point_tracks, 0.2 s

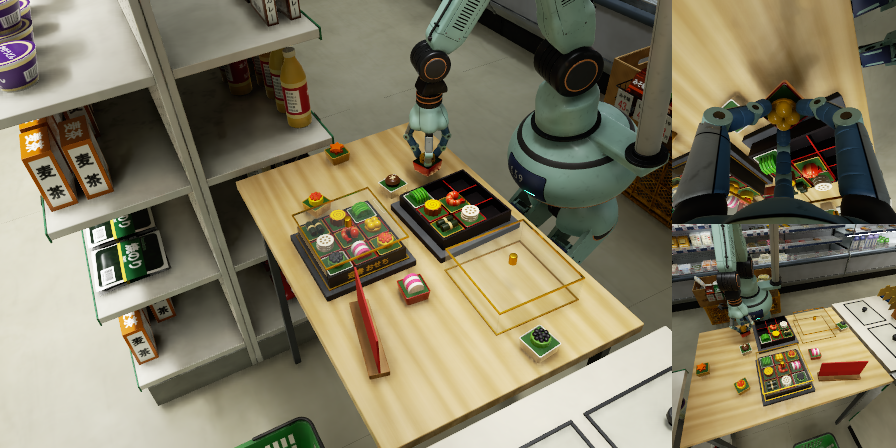R 226 -169 1413, 8 74 67, 82 33 -46, 33, tips 0 -25 146, 21 12 146, -21 12 146. Base. Camera 927, -10 -73 -67
0: (427.7, 112.4, 1.333)
1: (417.0, 151.6, 1.426)
2: (436.2, 157.4, 1.401)
3: (0.000, -0.025, 0.146)
4: (0.021, 0.012, 0.146)
5: (-0.021, 0.012, 0.146)
base: (0.000, 0.000, 0.000)

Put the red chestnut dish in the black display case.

0: (433.0, 108.2, 1.283)
1: (424.7, 149.6, 1.373)
2: (438.3, 154.5, 1.354)
3: (0.000, -0.018, 0.143)
4: (0.014, 0.008, 0.143)
5: (-0.013, 0.007, 0.143)
